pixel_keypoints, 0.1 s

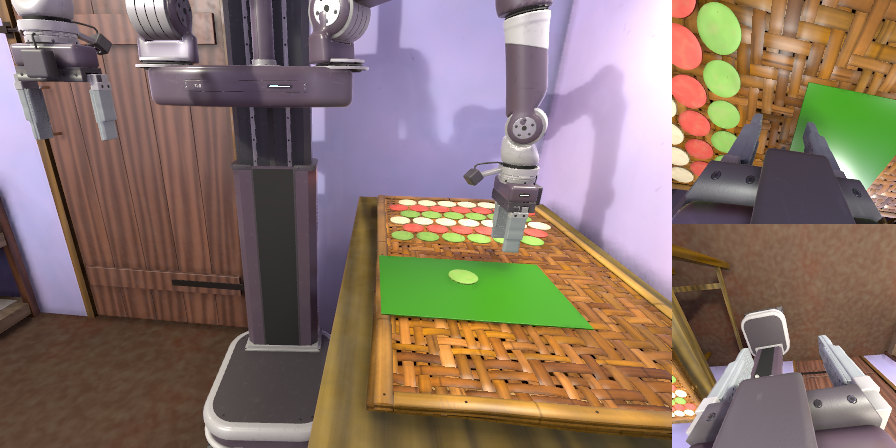R -412 -146 570, -1 93 37, -100 -2 1, 94. L 344 30 735, 0 93 37, -9 37 -93, 60. Base. Camera 377, 1 -93 -37

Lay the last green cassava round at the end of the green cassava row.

R220235500276361500205360500 L664442457659544457647519461 B500500500
